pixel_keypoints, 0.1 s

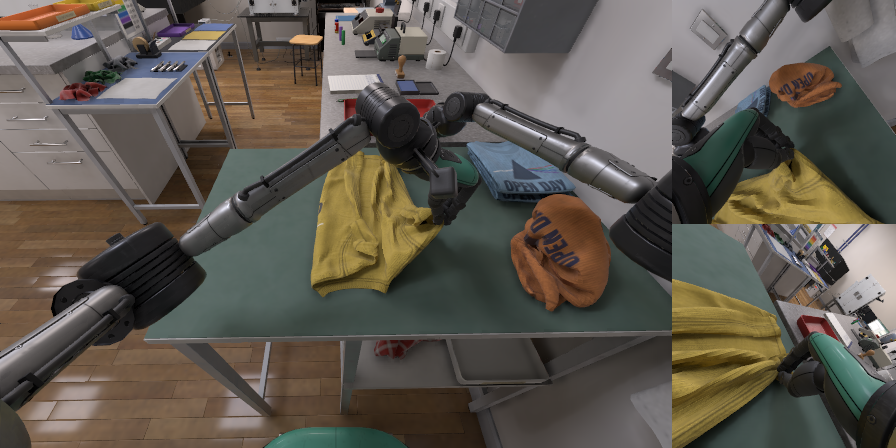R 149 -160 683, -3 56 83, -65 -64 41, 0, tips 11 46 122, 17 56 126, 4 56 127, -13 48 122, -27 50 110. L 177 -13 452, 9 65 76, -96 27 -11, 0, tips 16 -41 125, 22 -52 126, 2 -47 125, -12 -47 122, -28 -49 110. Base. Head 0 42. Camera 1325, 0 -68 -74

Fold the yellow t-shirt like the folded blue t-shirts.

R569342500t507523488i502481492m501488494r500500500l500500500 L624401509t503465483i497520492m502507496r500500500l500500500 B500500500 E500501
